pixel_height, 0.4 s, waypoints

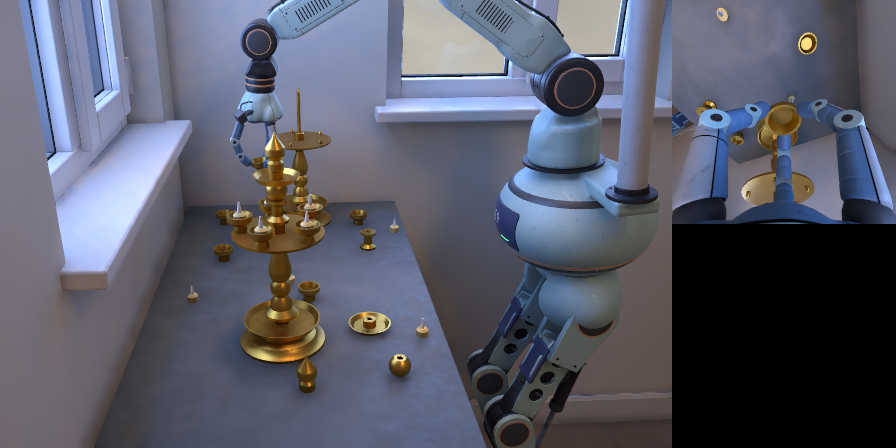R -164 434 1379, -5 100 2, -65 -5 76, 37, tips 0 -27 146, 22 13 146, -23 13 146. Base. Camera 648, 0 39 92, 100 1 0

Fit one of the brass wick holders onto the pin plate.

R276123274499530509486t500510496i488493495m512492494 B500500500
